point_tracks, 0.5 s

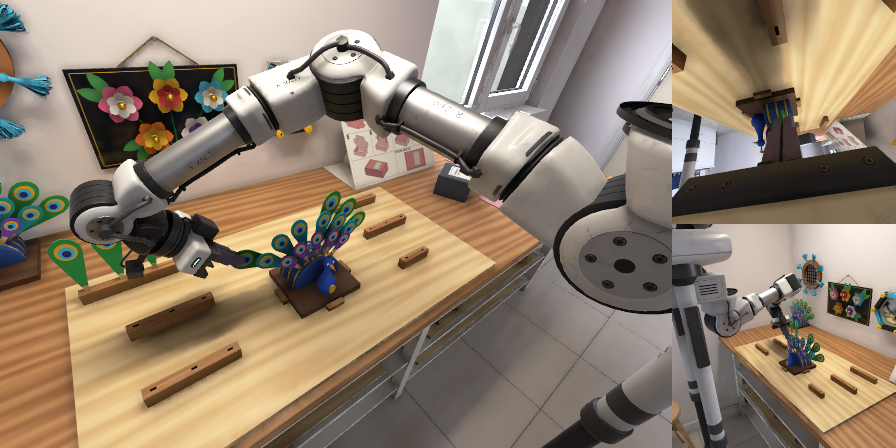R -184 65 572, 50 36 79, -59 -52 61, 1. Base. Camera 527, 8 -80 -59
0: (175.8, 237.3, 0.478)
1: (237.1, 261.7, 0.566)
2: (232.6, 254.9, 0.579)
base: (0.000, 0.000, 0.000)

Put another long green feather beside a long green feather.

0: (176.6, 237.0, 0.479)
1: (239.7, 264.8, 0.561)
2: (231.1, 251.9, 0.586)
